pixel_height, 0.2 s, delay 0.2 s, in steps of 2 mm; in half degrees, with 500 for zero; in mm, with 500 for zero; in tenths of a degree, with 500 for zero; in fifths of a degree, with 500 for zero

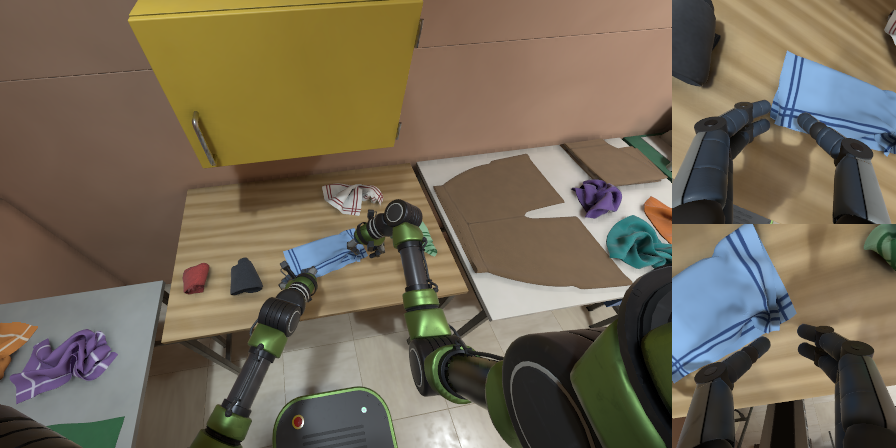R 93 809 467, -4 99 10, 100 4 0, 30, tips 0 -24 146, 12 23 147, -12 23 147. L -119 815 382, -23 76 61, 84 -17 52, 29, tips 0 24 146, 12 -23 147, -12 -23 147. Base. Head -9 54. Camera 1654, 0 81 58, 100 0 0

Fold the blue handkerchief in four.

R366244436502511502501t500500500i500501500m500500500 L292271434475508497501t500500500i500500500m500500500 B500500500 E500500
